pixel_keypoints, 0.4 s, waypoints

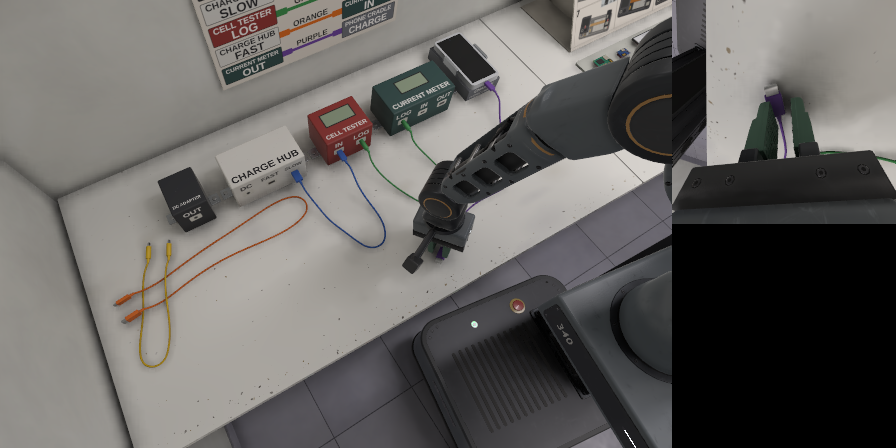R 204 39 830, 16 49 86, -88 -33 35, 18. Base. Camera 793, -1 -43 -90

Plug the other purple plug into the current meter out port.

R609487507613538507595528507 B500500500
